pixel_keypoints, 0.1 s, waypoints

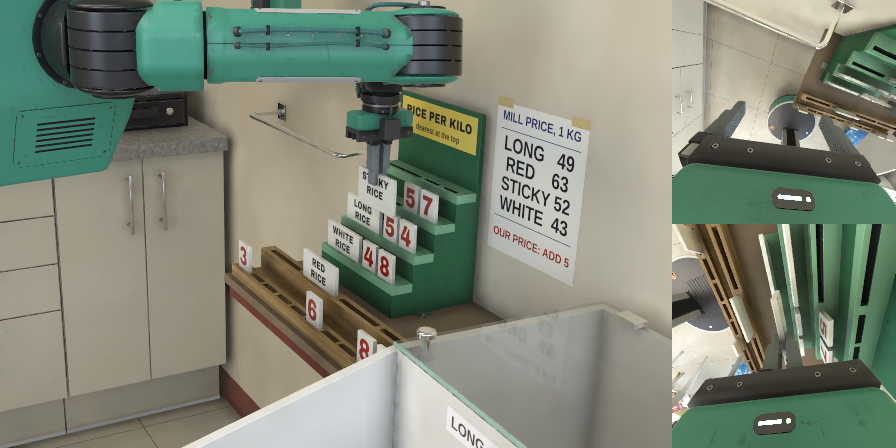R 74 -83 1681, -3 95 30, 88 -12 46, 7. L -120 -332 1875, -3 95 31, 62 26 -74, 110. Base. Camera 675, 2 -95 -31

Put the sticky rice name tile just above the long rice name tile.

R541308545534405545544403543 L439158500458256500421243500 B500500500
